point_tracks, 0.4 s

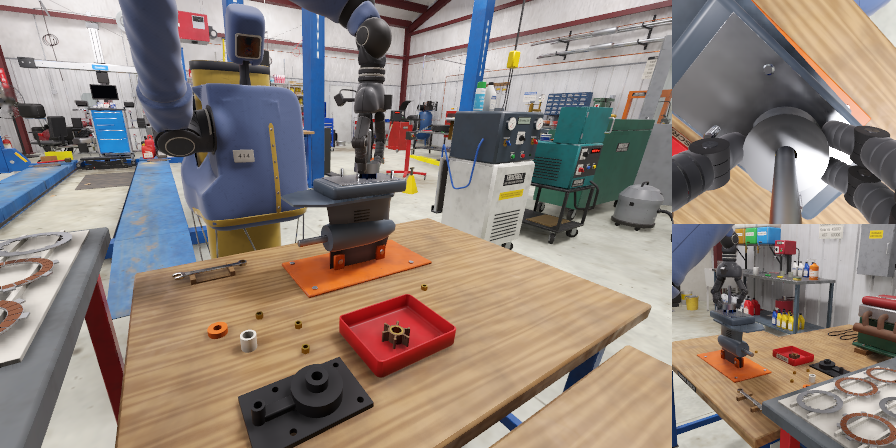R 75 -150 755, -2 94 34, 37 -31 88, 53, tips 0 -38 176, 15 37 178, -15 37 178. Camera 384, 2 -94 -33
0: (368.7, 108.8, 0.714)
1: (361.4, 163.3, 0.723)
2: (369.9, 159.4, 0.787)
3: (0.000, -0.038, 0.176)
4: (0.015, 0.037, 0.178)
5: (-0.015, 0.037, 0.178)

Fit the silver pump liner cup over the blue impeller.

0: (368.7, 116.0, 0.719)
1: (362.3, 169.6, 0.733)
2: (369.1, 166.0, 0.785)
3: (0.000, -0.024, 0.172)
4: (0.015, 0.026, 0.175)
5: (-0.015, 0.027, 0.175)
